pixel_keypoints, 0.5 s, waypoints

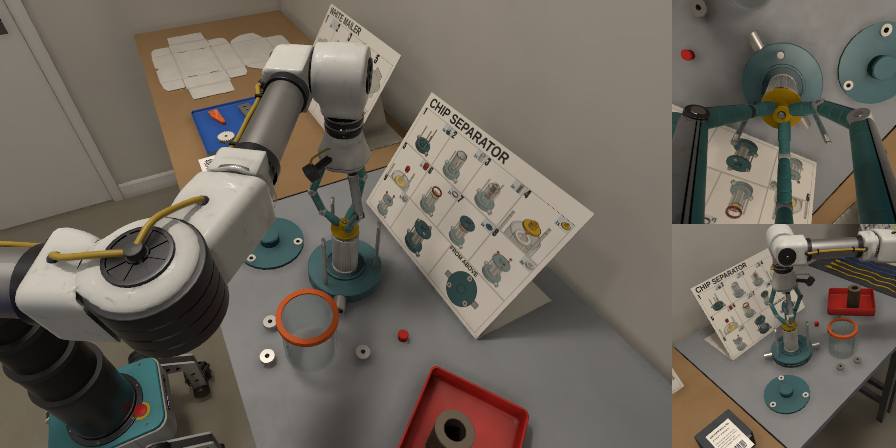R 16 -4 771, 2 69 72, -38 -66 65, 14, tips 0 -17 197, 10 6 197, -10 6 197. Base. Camera 705, -1 -70 -72

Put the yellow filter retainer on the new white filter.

R507426509510507510505492505t500500500i501500500m500500500 B500500500
